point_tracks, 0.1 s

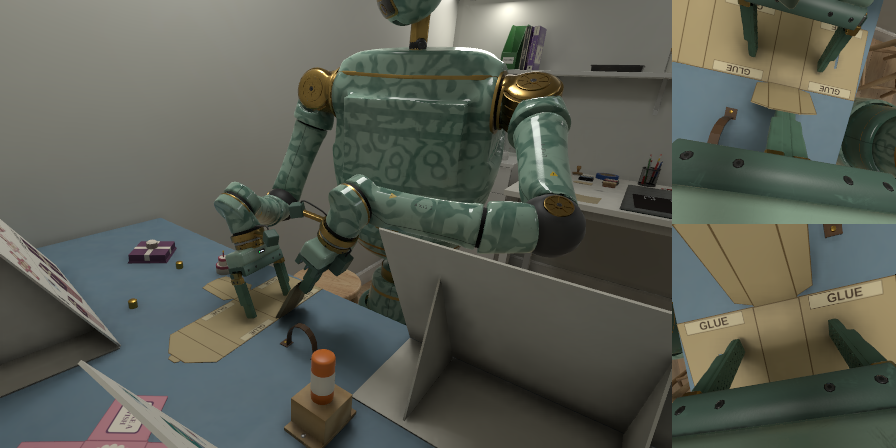R -139 159 822, 28 95 13, -54 27 -80, 100. L -55 117 755, -42 73 54, 55 -26 79, 0. Base. Camera 454, 4 -94 -34
0: (250.5, 245.0, 0.807)
1: (286.6, 287.9, 0.870)
2: (247.7, 312.2, 0.774)
10: (332.3, 240.0, 0.691)
11: (309.3, 282.3, 0.763)
12: (302.9, 286.4, 0.747)
base: (0.000, 0.000, 0.000)

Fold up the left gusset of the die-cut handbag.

0: (251.3, 247.5, 0.808)
1: (287.5, 290.0, 0.872)
2: (248.8, 314.7, 0.776)
10: (323.0, 246.4, 0.706)
11: (296.2, 282.3, 0.782)
12: (289.8, 286.2, 0.766)
